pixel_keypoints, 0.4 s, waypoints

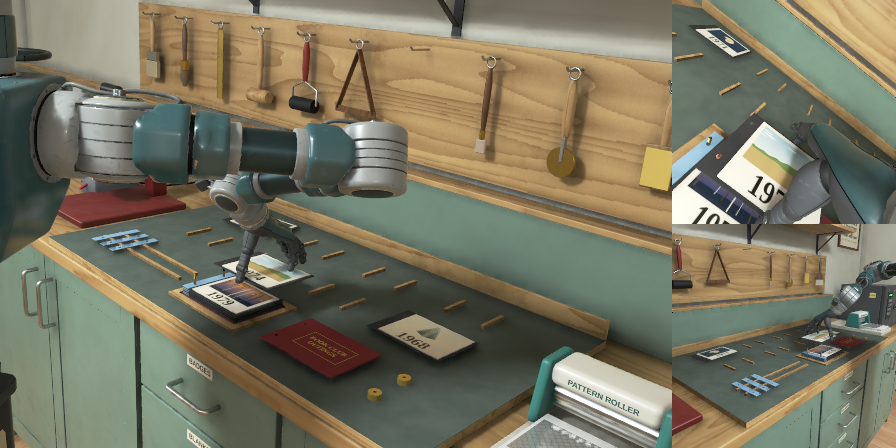R -140 87 1391, -12 92 38, 63 -23 74, 96, tips 17 -13 123, 24 127 113, 4 113 125, -15 127 113, -28 76 109. Base. Camera 612, 6 -95 -31

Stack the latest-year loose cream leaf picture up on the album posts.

R409491485381590485425565486t500504501i500500500m500496502r500499500l500500500 B500501500
